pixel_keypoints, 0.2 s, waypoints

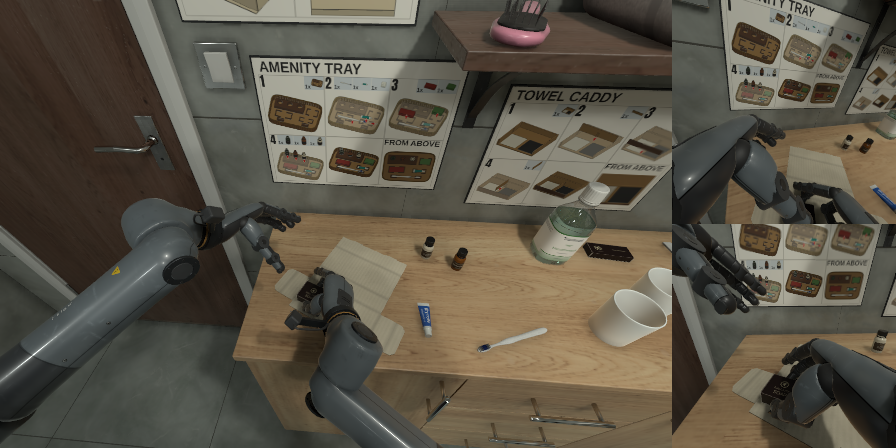R -52 153 629, -53 30 79, 39 -75 54, 49, tips 17 27 123, 29 103 124, 6 82 129, -13 38 59. L -98 34 569, 70 55 45, -10 70 -71, 96, tips 17 13 122, 29 -106 123, 6 -107 125, -18 -107 121. Base. Camera 1387, 0 -71 -71

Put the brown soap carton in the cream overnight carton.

R506599512470625517481592504t500502500i500500500m500498500r500500500 L396471500t500500500i500500500m500500500 B500500500
